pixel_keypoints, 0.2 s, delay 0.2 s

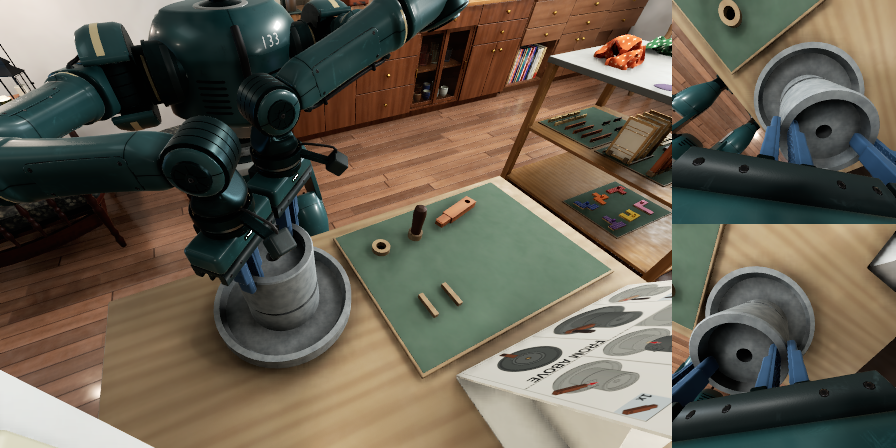R -122 80 454, 3 70 72, -37 68 -64, 12. L -79 3 529, 1 71 71, -37 66 -66, 12. Base. Camera 535, -2 -71 -70

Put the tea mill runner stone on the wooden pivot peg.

R392497504419573498411590514 L444414509450508514456497500 B500500500
